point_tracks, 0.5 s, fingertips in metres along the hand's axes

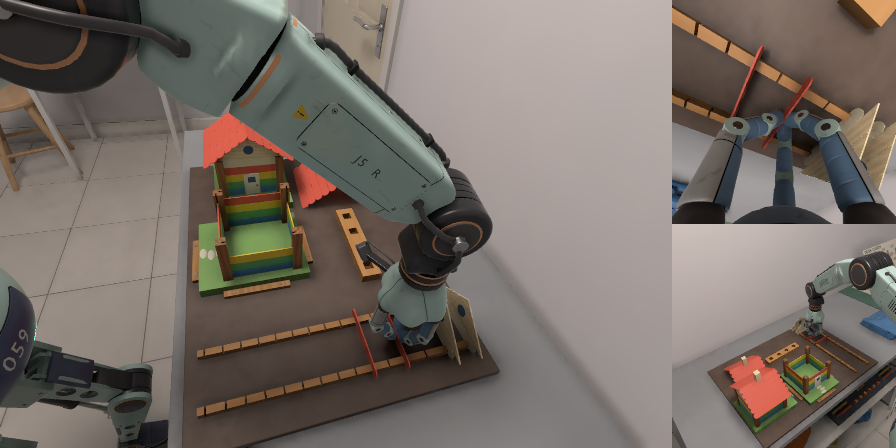R 97 168 535, -8 71 70, 96 -14 25, 0, tips 0 -9 146, 5 4 146, -5 4 146. Base. Camera 1320, 8 -71 -70
0: (414.9, 285.4, 0.451)
1: (390.7, 331.4, 0.532)
2: (402.3, 328.6, 0.537)
3 thumb: (0.000, -0.009, 0.146)
4 index: (0.005, 0.004, 0.146)
5 middle: (-0.005, 0.004, 0.146)
base: (0.000, 0.000, 0.000)

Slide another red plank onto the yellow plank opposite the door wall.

0: (427.8, 245.5, 0.400)
1: (389.0, 305.3, 0.478)
2: (421.0, 298.3, 0.490)
3 thumb: (0.000, 0.016, 0.130)
4 index: (-0.022, -0.013, 0.120)
5 middle: (0.024, -0.014, 0.120)
